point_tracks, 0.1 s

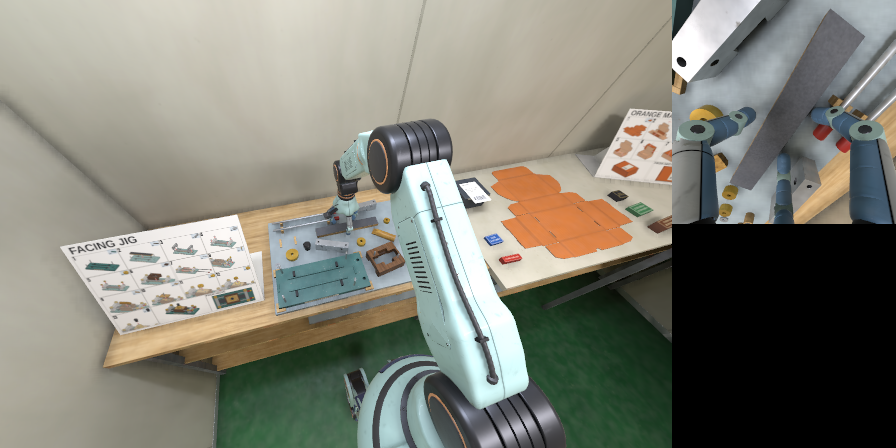R 35 -3 880, 0 64 77, -24 -75 62, 71, tips 0 -44 146, 38 22 147, -38 22 147. Base. Camera 734, 0 -61 -79
0: (344.9, 200.4, 0.787)
1: (347.2, 231.2, 0.852)
2: (340.9, 213.9, 0.908)
3: (0.000, -0.044, 0.146)
4: (0.038, 0.022, 0.147)
5: (-0.038, 0.022, 0.147)
base: (0.000, 0.000, 0.000)

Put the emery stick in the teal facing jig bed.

0: (344.9, 201.3, 0.791)
1: (347.1, 231.9, 0.855)
2: (340.9, 214.5, 0.912)
3: (0.000, -0.044, 0.147)
